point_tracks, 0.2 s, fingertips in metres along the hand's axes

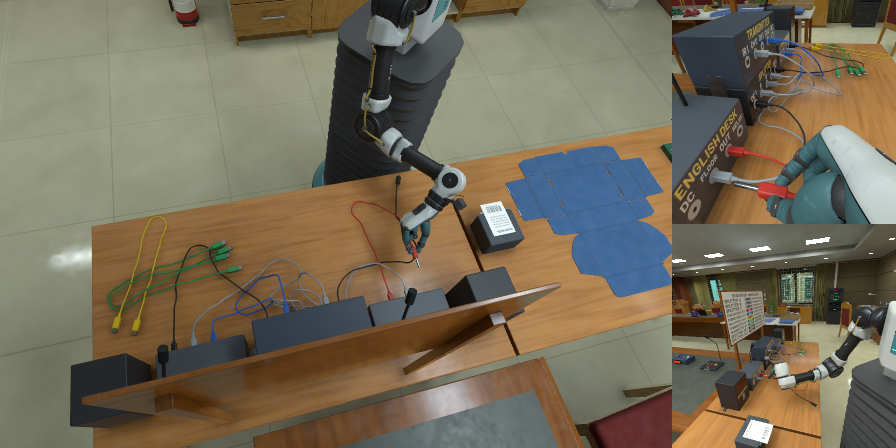R 228 74 1232, 3 90 43, -98 10 -14, 1, tips 16 36 124, 16 58 125, 6 45 62, -10 43 56, -22 42 50. Base. Camera 1231, 8 -45 -89
0: (415.1, 210.6, 1.180)
1: (416.5, 247.9, 1.233)
2: (409.6, 248.7, 1.230)
3 thumb: (0.016, 0.036, 0.124)
4 index: (0.016, 0.058, 0.125)
5 middle: (0.006, 0.045, 0.062)
6 ring: (-0.010, 0.043, 0.056)
7 little: (-0.022, 0.042, 0.050)
base: (0.000, 0.000, 0.000)

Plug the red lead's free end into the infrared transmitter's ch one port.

0: (406.0, 209.9, 1.128)
1: (410.3, 248.1, 1.183)
2: (403.7, 249.6, 1.179)
3 thumb: (0.017, 0.052, 0.119)
4 index: (0.019, 0.043, 0.120)
5 middle: (0.006, 0.045, 0.063)
6 ring: (-0.010, 0.043, 0.055)
7 little: (-0.021, 0.042, 0.050)
